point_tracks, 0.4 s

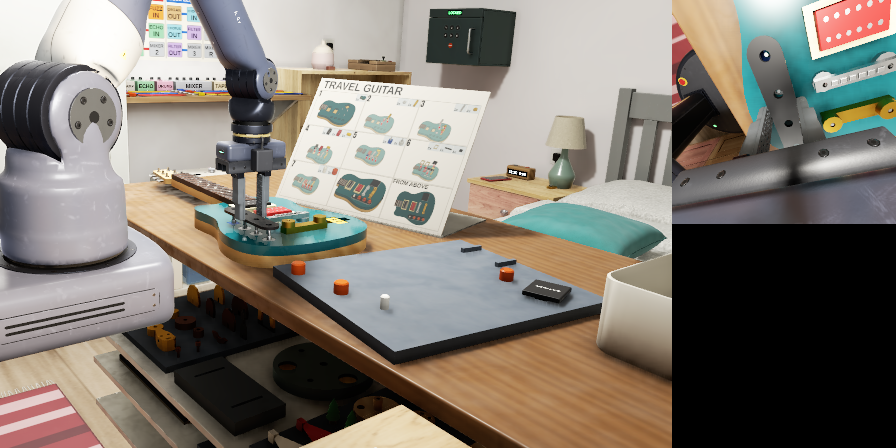R -147 -22 1130, -4 96 26, 79 -13 59, 31. Base. Camera 354, 4 -96 -26
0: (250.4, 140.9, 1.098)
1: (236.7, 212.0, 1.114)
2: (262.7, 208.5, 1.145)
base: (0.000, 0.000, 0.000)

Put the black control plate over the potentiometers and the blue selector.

0: (250.4, 147.4, 1.101)
1: (238.1, 218.0, 1.119)
2: (261.3, 214.8, 1.146)
